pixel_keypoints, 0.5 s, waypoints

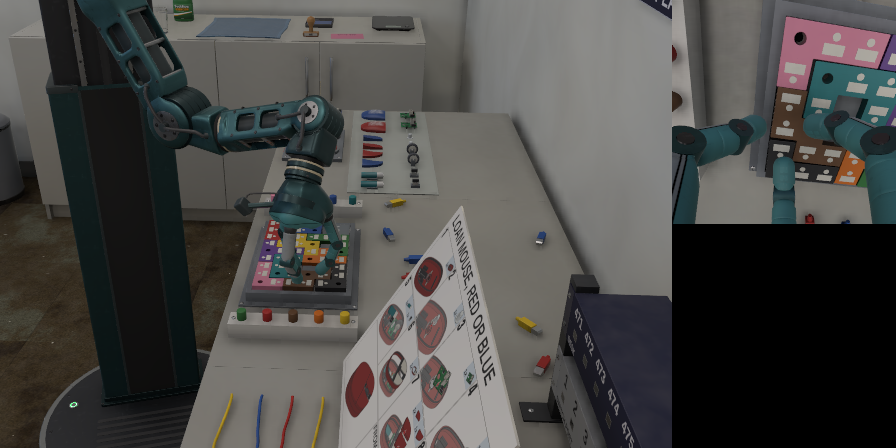R -52 72 1194, 2 88 48, 41 -44 80, 34, tips 0 -25 152, 23 13 152, -22 13 152. Base. Camera 687, 0 -88 -47

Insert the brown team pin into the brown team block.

R458487437457600443463577440t500503499i496497499m504498499 B500500500
